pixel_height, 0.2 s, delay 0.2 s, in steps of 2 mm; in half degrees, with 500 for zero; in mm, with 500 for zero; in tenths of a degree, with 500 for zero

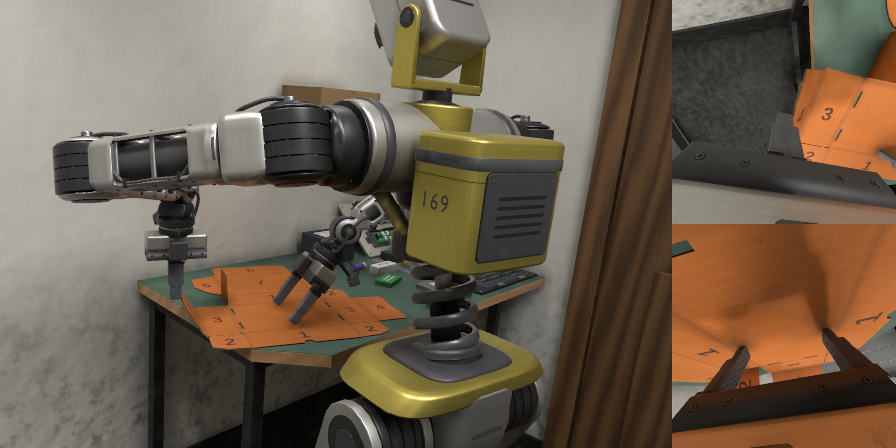R -70 438 1132, -54 81 -23, 39 0 -92, 101. L -284 388 1042, 1 100 1, 92 -1 39, 0. Base. Camera 1257, 2 21 98, 100 -8 0

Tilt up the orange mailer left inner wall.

R286311405500500499501 L195284443500500498500 B500500500
